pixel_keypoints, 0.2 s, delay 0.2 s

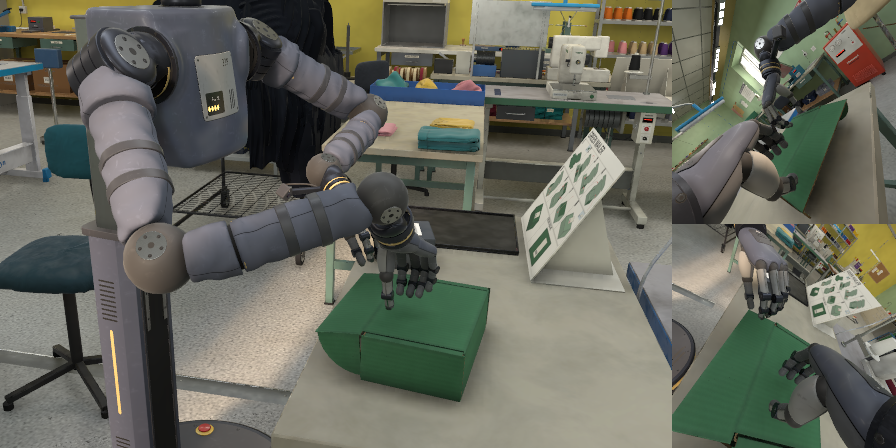R 99 115 1071, -2 94 34, 49 -29 82, 39, tips 15 20 124, 21 73 125, 4 76 125, -13 75 122, -28 77 109. L 55 61 1223, 30 95 -10, -33 20 92, 39, tips 15 -24 124, 21 -81 125, 4 -77 125, -12 -75 122, -27 -78 109. Base. Camera 591, 2 -94 -34

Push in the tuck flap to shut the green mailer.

R589499558577608555592588556t500499500i500500500m500499500r500500500l500500500 L502465476511561482528558494t500496500i500507500m500508500r500509500l500507500
